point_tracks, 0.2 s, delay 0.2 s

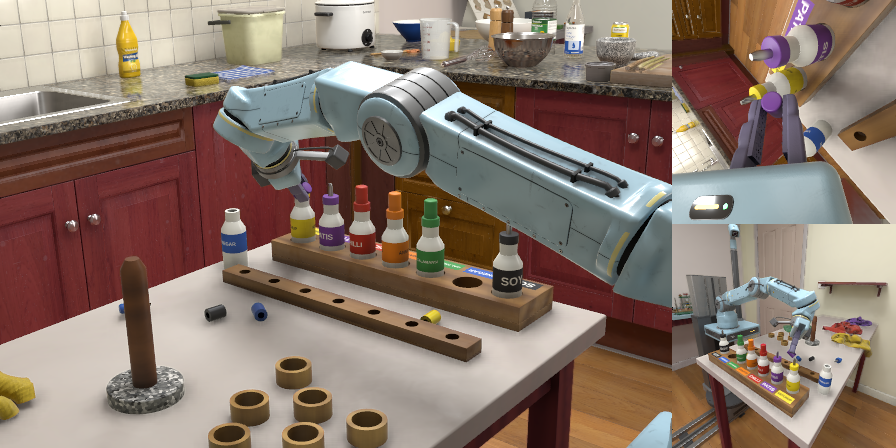R -54 -50 1358, 34 49 80, 9 83 -55, 18. Camera 506, -3 -95 -31
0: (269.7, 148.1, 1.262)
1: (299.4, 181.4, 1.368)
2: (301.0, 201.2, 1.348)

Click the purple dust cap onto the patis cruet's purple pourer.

0: (271.2, 141.2, 1.258)
1: (306.1, 175.3, 1.360)
2: (310.5, 184.4, 1.348)
